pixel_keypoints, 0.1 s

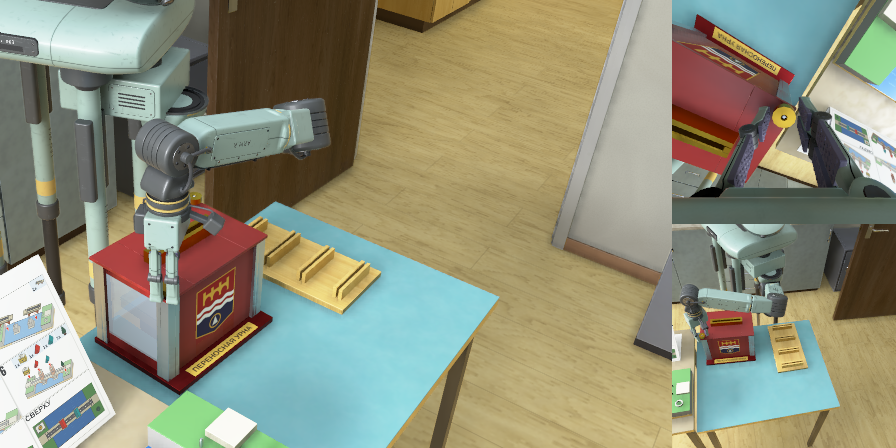R -268 95 1308, -10 83 54, -7 54 -84, 36. Base. Camera 1795, 11 -83 -54

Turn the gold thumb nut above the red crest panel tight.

R332494500329572498336603502
